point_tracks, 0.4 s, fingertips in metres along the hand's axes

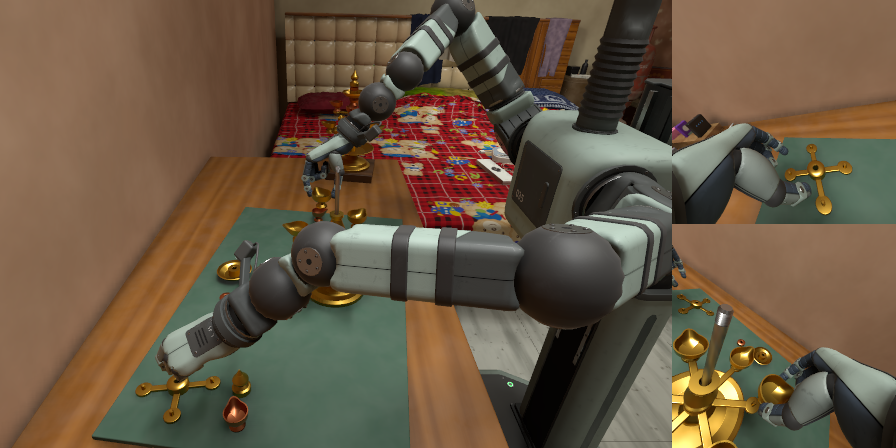R -29 -63 826, -5 96 26, -99 -8 8, 21, tips 14 15 104, 13 61 105, 5 37 53, -9 36 47. L -199 181 570, -28 54 80, 85 -25 47, 28, tips 13 -11 105, 12 -68 106, 6 -37 62, -8 -33 55. Base. Camera 547, 2 -87 -50
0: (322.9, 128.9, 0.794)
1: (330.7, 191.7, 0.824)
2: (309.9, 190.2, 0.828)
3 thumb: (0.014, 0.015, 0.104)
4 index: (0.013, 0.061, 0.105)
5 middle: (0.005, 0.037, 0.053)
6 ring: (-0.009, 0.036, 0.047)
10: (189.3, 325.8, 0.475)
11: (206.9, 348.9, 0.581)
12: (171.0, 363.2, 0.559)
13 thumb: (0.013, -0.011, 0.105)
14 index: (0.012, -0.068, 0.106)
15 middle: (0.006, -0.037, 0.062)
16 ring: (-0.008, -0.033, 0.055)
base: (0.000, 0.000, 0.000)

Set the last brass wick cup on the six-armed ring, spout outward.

0: (322.4, 130.9, 0.796)
1: (326.4, 193.2, 0.826)
2: (313.1, 192.3, 0.828)
3 thumb: (0.015, 0.024, 0.103)
4 index: (0.014, 0.051, 0.104)
10: (178.9, 343.1, 0.481)
11: (194.3, 362.4, 0.588)
12: (158.7, 378.6, 0.563)
14 index: (0.013, -0.068, 0.106)
